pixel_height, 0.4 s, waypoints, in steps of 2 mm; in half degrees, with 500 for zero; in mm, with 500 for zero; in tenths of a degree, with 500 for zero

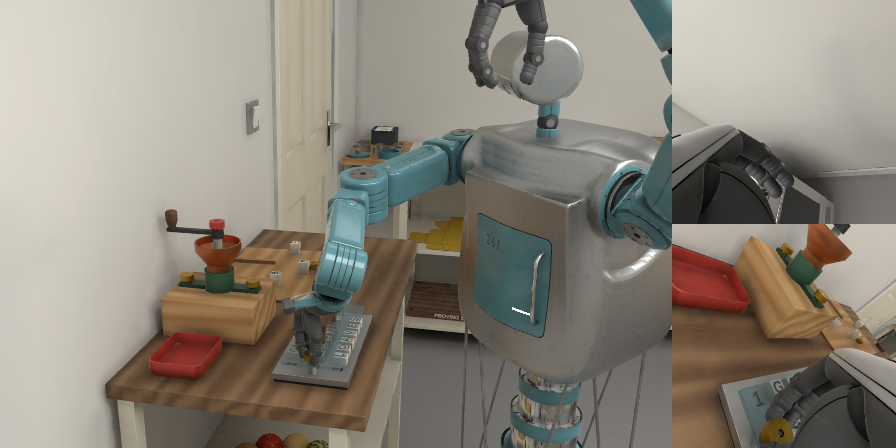R -40 566 1048, 0 100 0, -35 0 94, 19, tips 14 29 124, 24 61 126, 6 65 125. L 193 66 777, 0 100 0, 88 0 47, 45, tips 15 -17 124, 21 -77 125, 4 -77 125. Base. Camera 1471, 0 30 95, 100 -1 0

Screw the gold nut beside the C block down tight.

R311352453500499499508t499496500i499506500m500505500 L507072703500500500501t500500500i500500500m500500500 B500500500
